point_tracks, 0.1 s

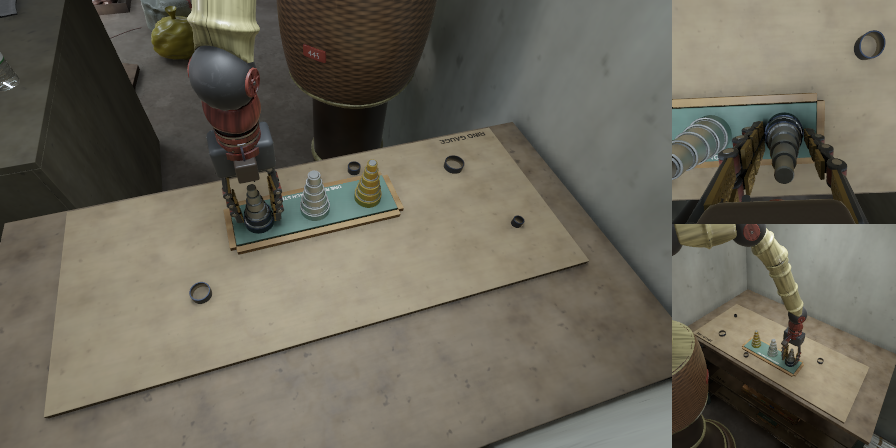R -146 -28 704, -3 56 83, -96 22 -18, 55. Camera 635, 3 -56 -83
0: (244.7, 162.8, 0.605)
1: (275.8, 203.7, 0.711)
2: (235.2, 212.4, 0.697)

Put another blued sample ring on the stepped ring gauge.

0: (244.7, 162.7, 0.604)
1: (276.6, 203.5, 0.711)
2: (234.2, 212.6, 0.696)
